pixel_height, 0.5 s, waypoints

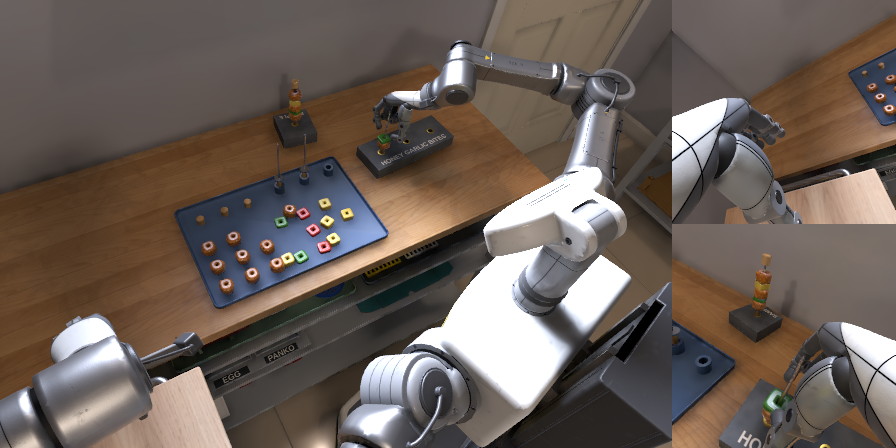R 182 864 930, -26 94 -20, -64 -1 76, 20, tips 15 25 122, 17 76 123, 7 47 73, -11 44 65. L -239 643 224, 0 100 0, 69 0 -72, 104, tips 9 10 133, 25 -112 135, 6 -113 135, -11 -113 131. Camera 967, 5 80 59, 100 -6 0

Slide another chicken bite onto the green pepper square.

R380119177500506500501t500499500i500501500m500500507r500499505 L119370324500500500500
